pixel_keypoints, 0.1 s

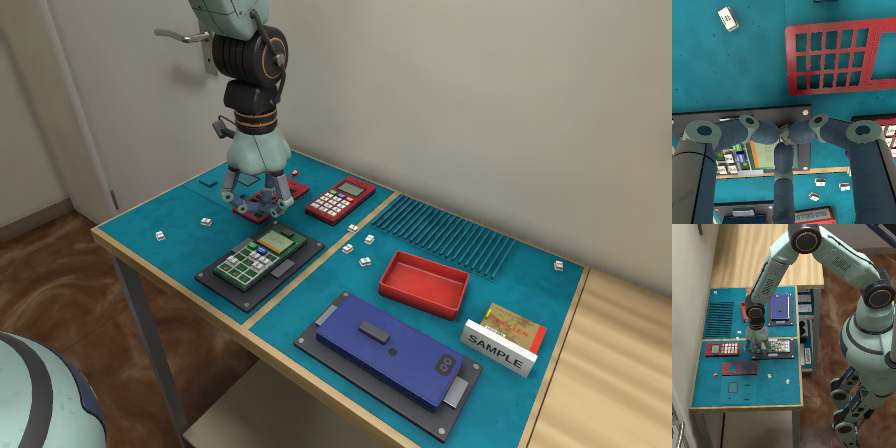R -120 -24 711, -4 79 62, 94 -18 29, 10, tips 0 -13 133, 12 6 133, -11 6 132. Base. Camera 471, 4 -79 -61

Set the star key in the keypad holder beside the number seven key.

R404402438405503449417501441t500507495i490494493m508495494 B500500500
